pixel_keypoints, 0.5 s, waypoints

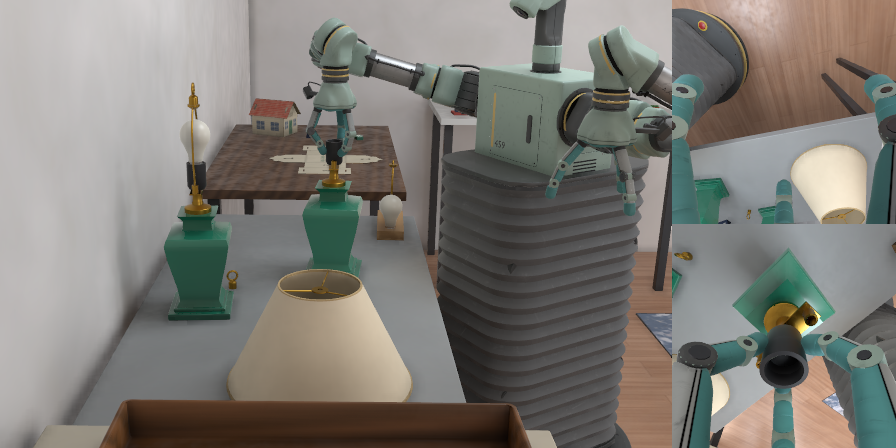R -4 -168 1881, -1 95 30, 97 -6 22, 32, tips 0 -24 146, 19 14 146, -21 11 146. L 454 -50 1451, -1 95 30, 29 29 -91, 142, tips 0 82 147, 71 -41 147, -71 -41 147. Base. Camera 1421, 1 -95 -30

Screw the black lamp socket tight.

R498305500493383512502388489t500516493i480487488m521490489 L769352500 B500500500
